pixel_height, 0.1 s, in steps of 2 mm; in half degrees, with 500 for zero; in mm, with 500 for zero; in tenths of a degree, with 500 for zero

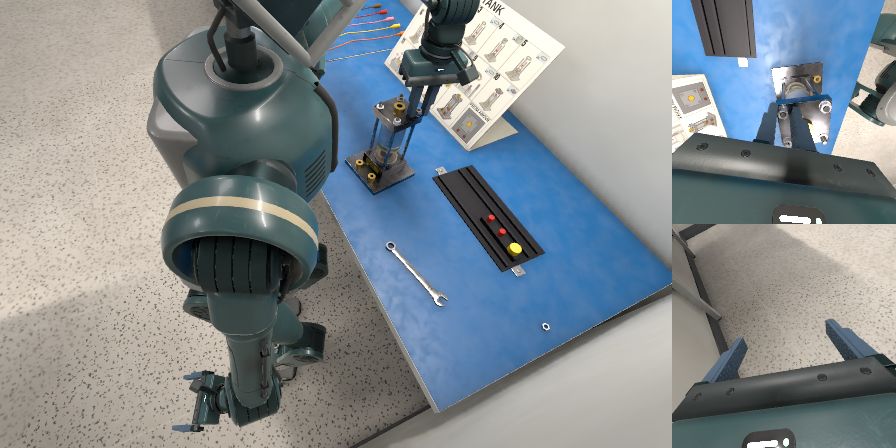R -314 1090 123, -82 57 0, 1 0 100, 110. L 213 476 605, 0 100 -1, -97 0 -23, 19. Base. Camera 1568, 7 84 55, 100 -9 0

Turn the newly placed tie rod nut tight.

R183401239 L418108546500442500500
